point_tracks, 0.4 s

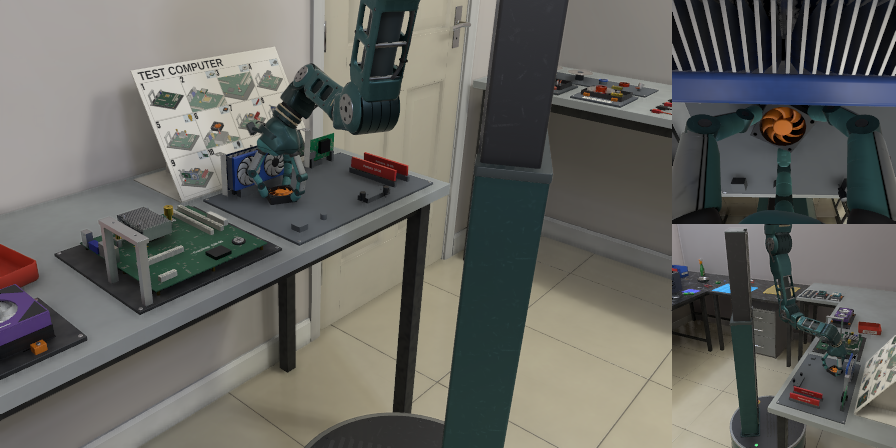R -121 -76 1450, -2 90 43, 95 -12 30, 62, tips 0 -37 151, 35 20 152, -35 20 152. Base. Camera 579, 2 -90 -43
0: (279.4, 136.4, 1.398)
1: (261.8, 190.6, 1.437)
2: (298.1, 186.7, 1.462)
3: (0.000, -0.037, 0.151)
4: (0.035, 0.020, 0.152)
5: (-0.035, 0.020, 0.152)
base: (0.000, 0.000, 0.000)

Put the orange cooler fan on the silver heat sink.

0: (279.4, 133.9, 1.396)
1: (265.1, 187.9, 1.437)
2: (294.8, 184.8, 1.458)
3: (0.000, -0.020, 0.146)
4: (0.008, 0.005, 0.141)
5: (-0.008, 0.005, 0.141)
